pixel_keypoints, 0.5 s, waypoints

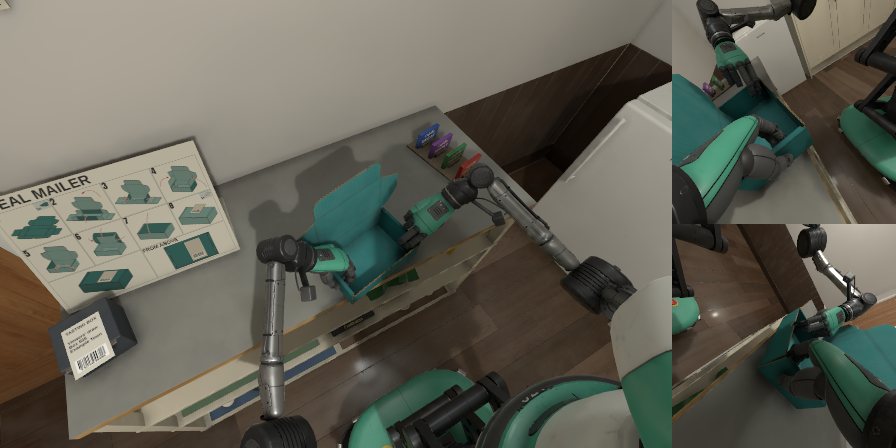R 199 31 845, -29 38 88, -73 51 -46, 9, tips 16 52 122, 24 78 125, 6 76 125, -10 43 56, -22 42 51. L 3 146 783, 8 65 76, -90 38 -23, 4, tips 18 -46 123, 23 -66 124, 7 -63 123, -11 -44 55, -22 -42 51. Base. Camera 1578, 0 -53 -85

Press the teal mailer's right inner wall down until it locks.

R606484516578512504574518507t502517492i499483497m500483495r500500501l500500500 L494549510496594508502590506t500474487i499514496m499513494r500500501l501500500 B500500500
